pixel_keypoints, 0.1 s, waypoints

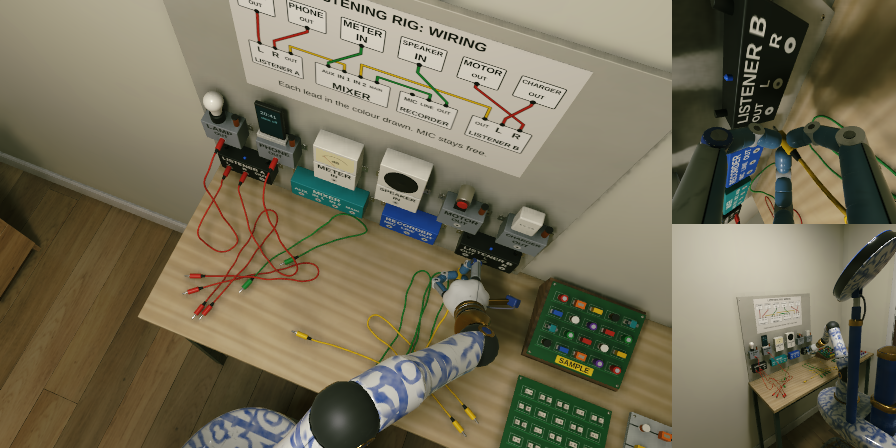R 269 106 1214, 8 -43 90, -44 79 42, 9, tips 0 -12 132, 12 5 131, -11 6 131. Base. Camera 1282, 1 -38 -93

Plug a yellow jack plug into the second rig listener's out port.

R628612513624562514619572510t500502500i483498488m517497487 B500500500
